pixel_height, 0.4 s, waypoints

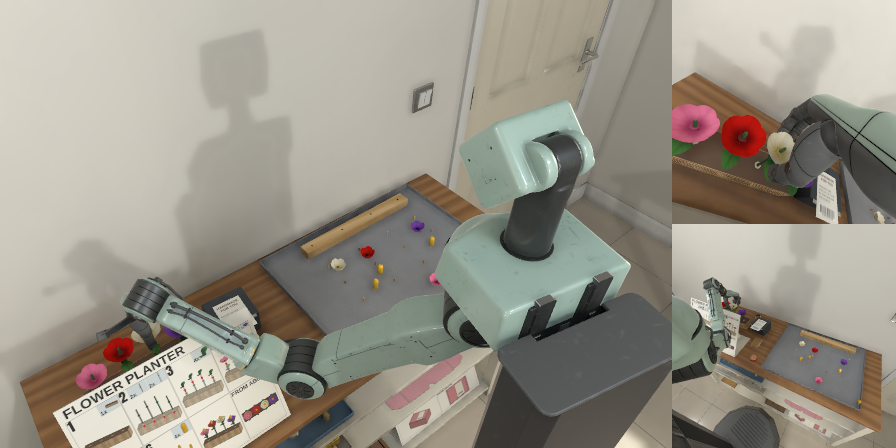R -455 1037 767, -1 100 0, -52 0 85, 51, tips 19 20 149, 31 90 150, 8 91 150, -13 49 78. Base. Camera 1215, -1 67 74, 100 1 0

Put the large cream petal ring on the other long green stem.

R145331178500500500510t500494500i500506500m500506500r500500500 B500500500
